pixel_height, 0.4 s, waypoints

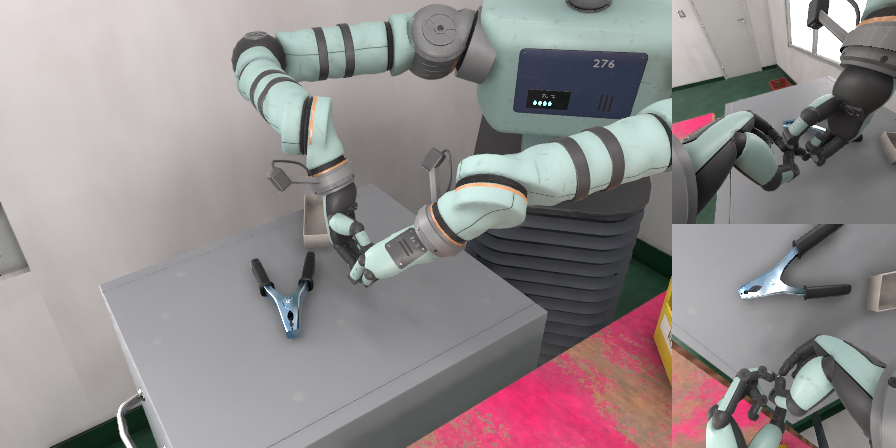R 21 488 603, 55 38 -74, -11 91 39, 0, tips 15 29 90, 16 45 91, 6 37 60. L 19 493 599, -24 81 53, 83 -11 55, 0, tips 15 -30 91, 16 -45 92, 4 -34 53. Camera 570, -3 57 82, 100 5 0

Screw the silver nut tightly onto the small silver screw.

R371267081t501506498i501495497m500499497 L369273077500500500501t500495497i501506497m500500500
